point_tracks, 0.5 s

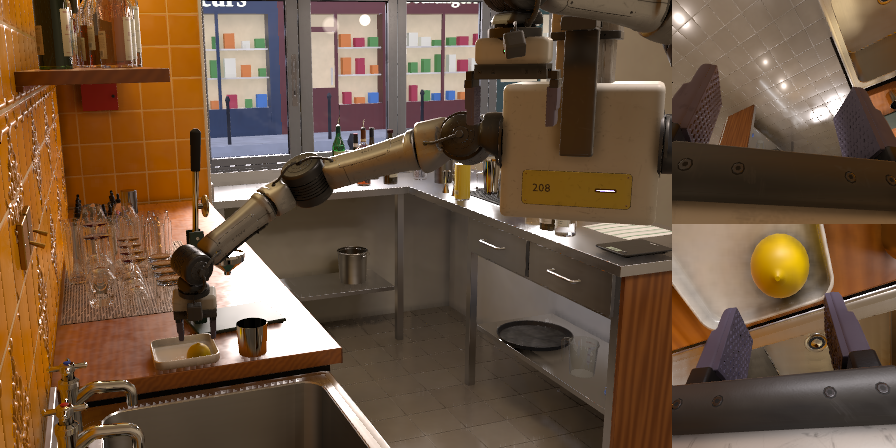R -319 247 1679, -1 91 42, 99 -5 14, 60. L 240 -147 998, 2 98 22, -92 -7 39, 94. Camera 684, -2 -98 -22
0: (192.6, 284.8, 1.628)
1: (178.6, 331.6, 1.673)
2: (214.1, 329.0, 1.684)
10: (513.8, 24.2, 0.971)
11: (469.5, 114.6, 1.020)
12: (553.9, 115.7, 0.975)

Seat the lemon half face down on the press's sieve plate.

0: (193.2, 293.3, 1.651)
1: (179.5, 339.1, 1.696)
2: (213.2, 336.9, 1.707)
